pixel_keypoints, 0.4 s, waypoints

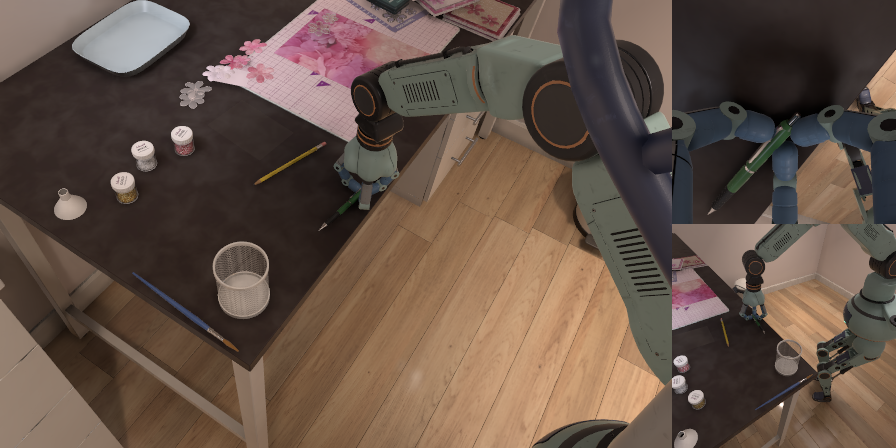R 51 -54 1066, -8 58 81, 82 51 -28, 11, tips 0 -16 131, 11 8 130, -10 7 130. Camera 1685, 8 -58 -81

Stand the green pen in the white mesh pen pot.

R536370463522439462532447465t500506497i496495498m502496499
